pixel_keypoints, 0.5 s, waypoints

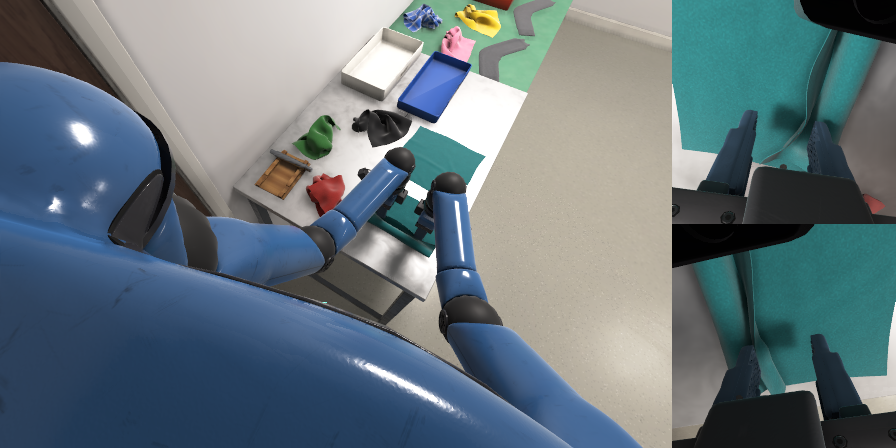R 263 14 906, 0 44 90, 55 -75 37, 45. L 156 -53 938, 0 44 90, -55 75 -37, 45. Base. Head 30 64. Camera 861, 0 -44 -90

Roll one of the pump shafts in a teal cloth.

R598475500582516500591492500 L556441499544484499554461499
